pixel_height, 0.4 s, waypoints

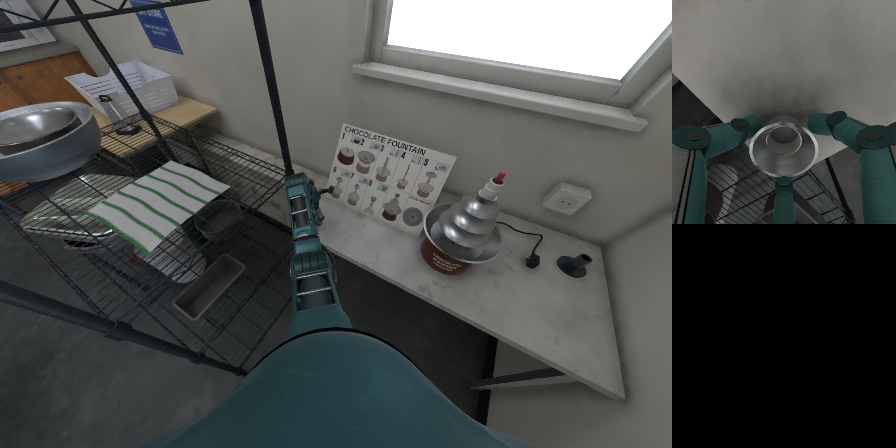R -101 666 564, 0 100 0, -13 0 -99, 48, tips 0 -32 152, 29 17 152, -27 16 153. Base. Head 0 51. Camera 688, 0 78 63, 100 0 0

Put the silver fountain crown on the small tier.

R309218022500500500485t500508500i494497500m508495500
